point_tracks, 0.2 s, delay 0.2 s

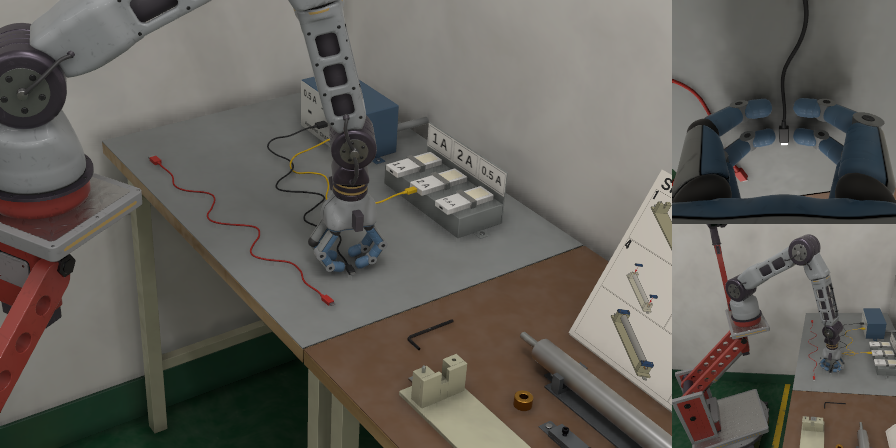R 18 71 1980, -4 83 56, 94 -16 29, 21, tips 18 -19 130, 18 18 129, -18 18 129, -18 -18 129. Base. Camera 1096, 2 -85 -52
0: (348.1, 206.0, 1.913)
1: (334.4, 264.8, 1.974)
2: (356.0, 261.0, 1.986)
3: (0.018, -0.019, 0.130)
4: (0.018, 0.018, 0.129)
5: (-0.018, 0.018, 0.129)
6: (-0.018, -0.018, 0.129)
base: (0.000, 0.000, 0.000)

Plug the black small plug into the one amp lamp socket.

0: (348.1, 209.3, 1.917)
1: (335.1, 267.9, 1.978)
2: (355.5, 264.2, 1.989)
3: (0.018, -0.018, 0.130)
4: (0.018, 0.018, 0.130)
5: (-0.018, 0.019, 0.131)
6: (-0.018, -0.018, 0.131)
